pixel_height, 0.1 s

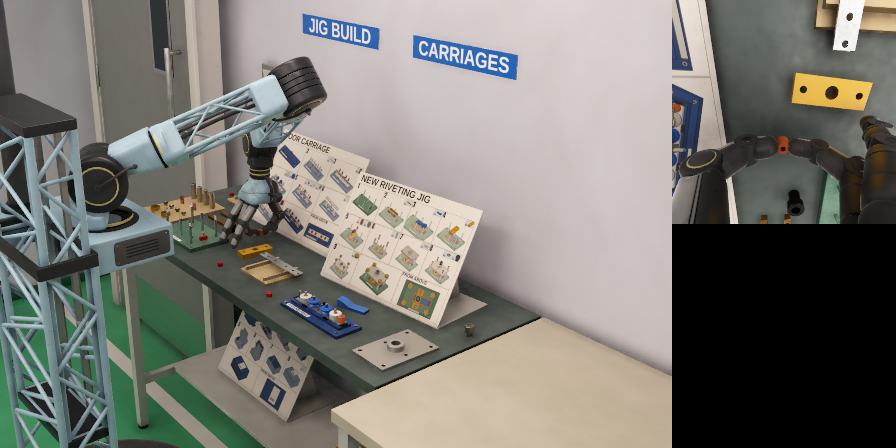R -226 982 2430, -3 100 -3, -81 -4 -59, 10, tips 0 -19 157, 30 105 172, 0 14 160, -30 105 171. Base. Camera 1011, 0 36 93, 100 0 0

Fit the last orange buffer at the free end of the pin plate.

R262230051500501500490t500505498i500494504m500492496r500494503 B500500500
